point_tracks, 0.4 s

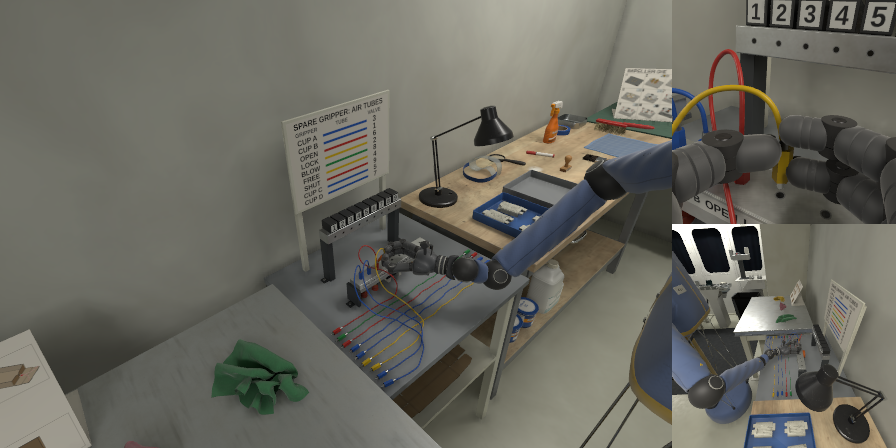R 163 102 1318, -89 -14 44, 45 -53 72, 0, tips 0 -14 158, 15 6 161, -15 13 161. Base. Camera 941, -7 -84 -54
0: (418.2, 259.8, 1.265)
1: (382.2, 255.0, 1.311)
2: (384.3, 251.4, 1.326)
3: (0.000, -0.014, 0.158)
4: (0.015, 0.006, 0.161)
5: (-0.015, 0.013, 0.161)
base: (0.000, 0.000, 0.000)

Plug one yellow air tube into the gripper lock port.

0: (418.1, 261.7, 1.270)
1: (382.2, 256.6, 1.315)
2: (384.3, 253.1, 1.329)
3: (0.000, -0.001, 0.150)
4: (0.015, -0.004, 0.154)
5: (-0.015, 0.001, 0.154)
